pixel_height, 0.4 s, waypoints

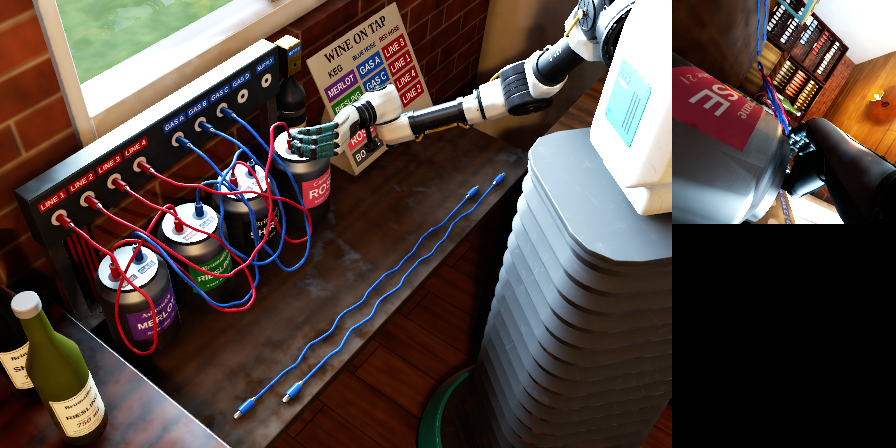R -74 975 1177, -99 1 -11, 10 -8 -99, 27, tips 13 27 125, 22 67 126, 4 69 126, -12 65 122, -27 69 109. Base. Camera 1187, 1 72 69, 100 -1 0

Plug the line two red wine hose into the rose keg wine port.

R294139219507501510499t501500499i499499500m500498500r500501500l500501500 B500500500
